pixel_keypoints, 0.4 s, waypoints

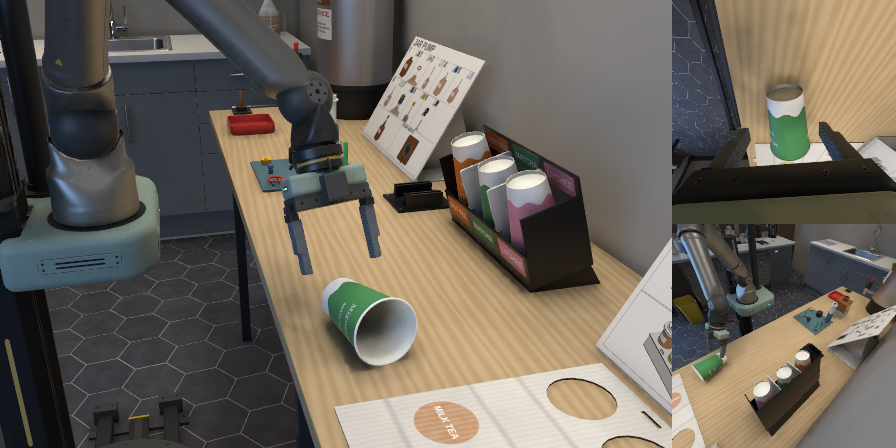R 6 46 915, 22 98 0, 90 -20 38, 93. Camera 502, 0 -92 -39

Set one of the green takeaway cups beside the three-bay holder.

R460437487461583501531529493
